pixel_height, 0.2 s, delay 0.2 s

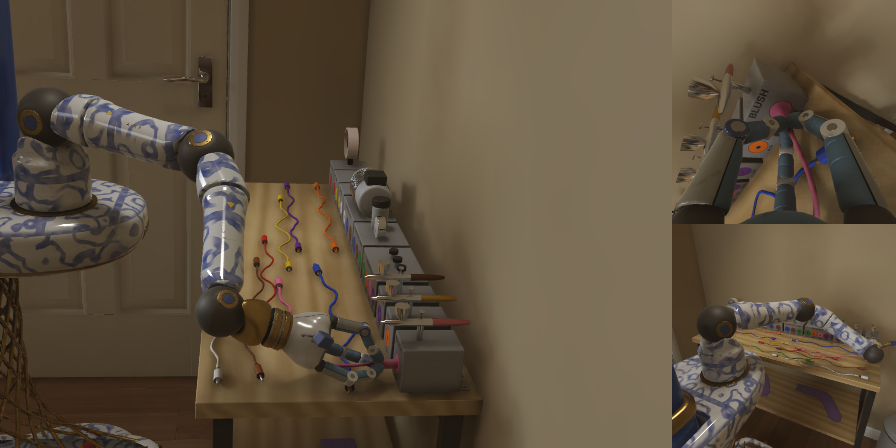R 101 620 1071, 94 33 11, -33 94 -2, 2, tips 0 -4 142, 8 7 145, -9 9 145. Base. Camera 660, 2 35 94, 100 -6 0

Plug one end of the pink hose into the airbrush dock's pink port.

R372361036500499499503t500510495i480487486m521484486 B501500501
